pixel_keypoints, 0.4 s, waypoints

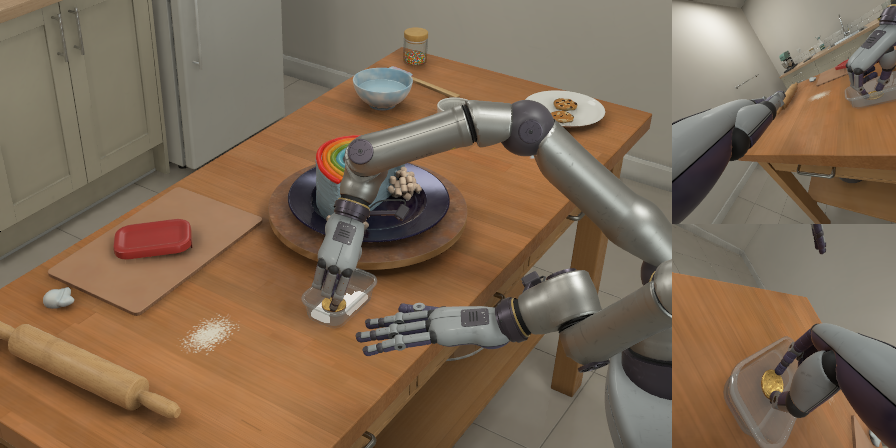R -7 135 1741, -25 83 50, -20 46 -86, 8, tips 14 25 136, 24 64 137, 6 33 91, -11 29 81. L 142 212 1482, -35 70 62, 93 31 18, 34, tips 61 -114 82, 33 -159 106, 6 -171 110, -22 -160 106. Camera 1985, 0 -84 -55

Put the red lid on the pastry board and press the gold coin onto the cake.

R513524499497602496495610500t503505500i500495498m500498492r500499492 L624629500608712500573696500t499500500i500500500m500500500r500500500
